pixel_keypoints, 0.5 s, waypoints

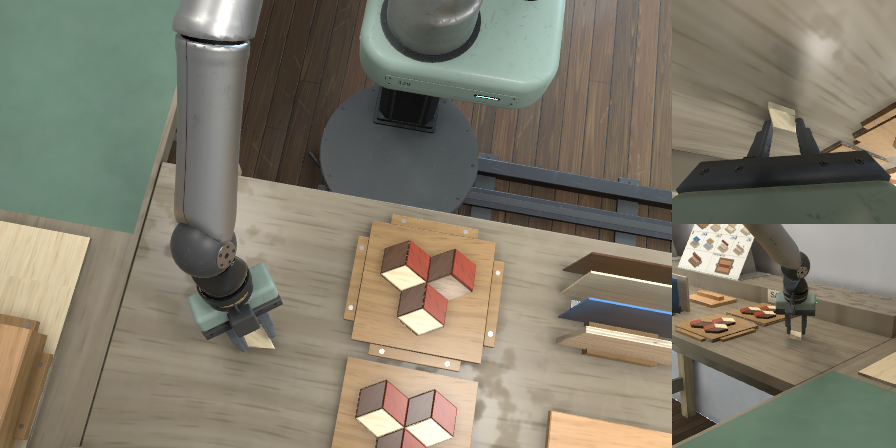R -117 161 960, 18 61 77, 90 -42 13, 33. Camera 990, 0 -29 -96

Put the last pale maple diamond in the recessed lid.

R399591473411669476438648475
